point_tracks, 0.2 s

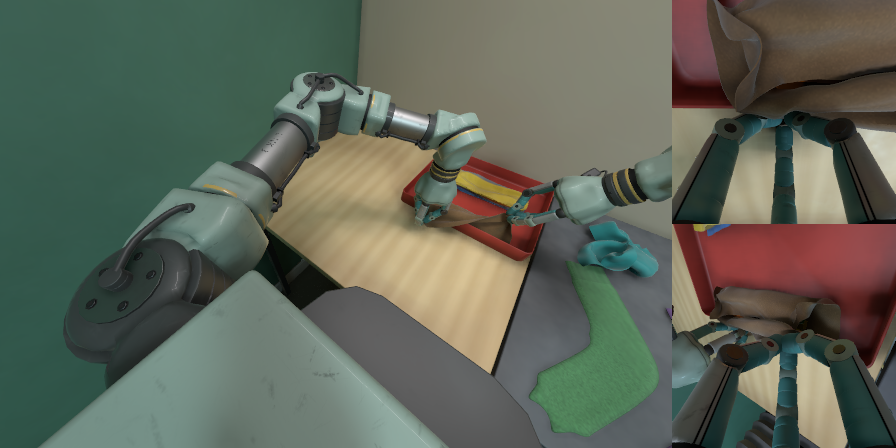R 415 -21 519, -41 24 88, 20 96 -17, 0, tips 0 -6 147, 7 0 142, -4 8 148. L 240 -16 620, 1 64 77, 98 13 -12, 5, tips 0 9 147, 9 -5 147, -11 -6 147. Base. Camera 484, 0 -64 -77
0: (586.3, 196.0, 0.414)
1: (512.6, 209.8, 0.521)
2: (515.5, 218.1, 0.518)
3: (0.000, -0.006, 0.147)
4: (0.007, 0.000, 0.142)
5: (-0.004, 0.008, 0.148)
10: (436.8, 183.7, 0.527)
11: (426.5, 217.7, 0.618)
12: (417.1, 216.5, 0.621)
13: (0.000, 0.009, 0.147)
14: (0.009, -0.005, 0.147)
15: (-0.011, -0.006, 0.147)
base: (0.000, 0.000, 0.000)

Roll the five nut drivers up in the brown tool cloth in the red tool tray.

0: (586.2, 195.9, 0.414)
1: (512.5, 209.5, 0.521)
2: (515.6, 218.3, 0.518)
3: (0.000, 0.008, 0.139)
4: (-0.002, -0.002, 0.137)
5: (0.013, -0.008, 0.134)
10: (436.5, 184.2, 0.528)
11: (425.2, 218.0, 0.620)
12: (417.7, 217.1, 0.622)
13: (0.000, 0.003, 0.146)
14: (0.003, -0.001, 0.146)
15: (-0.005, -0.003, 0.146)
